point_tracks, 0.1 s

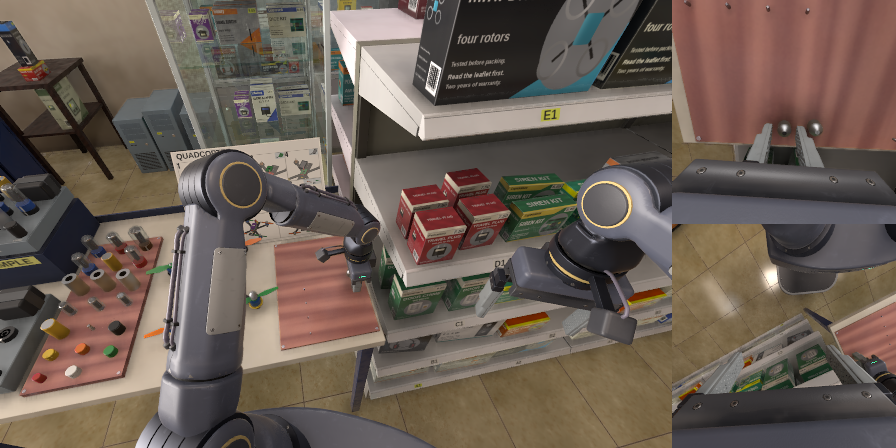R 275 134 423, 0 70 72, -97 -16 16, 110. L 52 156 790, 0 70 72, -16 -71 69, 31. Base. Camera 701, 0 -70 -72
0: (573.2, 266.4, 0.337)
1: (574.4, 325.2, 0.413)
2: (477.8, 306.2, 0.433)
10: (356.5, 253.1, 0.704)
11: (352.3, 272.9, 0.808)
12: (356.2, 288.7, 0.773)
base: (0.000, 0.000, 0.000)

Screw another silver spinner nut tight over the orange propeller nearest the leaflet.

0: (573.3, 266.6, 0.337)
1: (574.4, 325.3, 0.412)
2: (477.8, 306.3, 0.433)
10: (356.1, 255.4, 0.710)
11: (351.9, 274.7, 0.814)
12: (355.8, 290.5, 0.779)
